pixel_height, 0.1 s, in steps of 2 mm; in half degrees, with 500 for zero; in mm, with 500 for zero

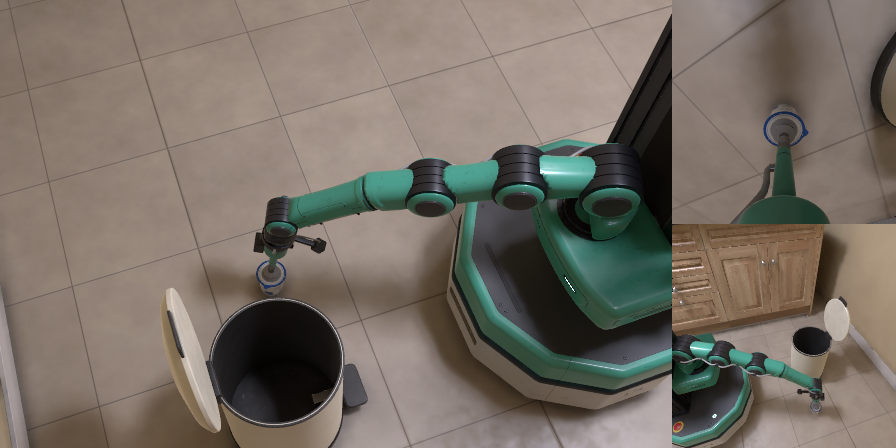R -143 1757 832, -15 99 1, -8 -1 -100, 0. Camera 1823, 0 88 48, 100 0 0

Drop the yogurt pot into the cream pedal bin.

R268273033500500501500
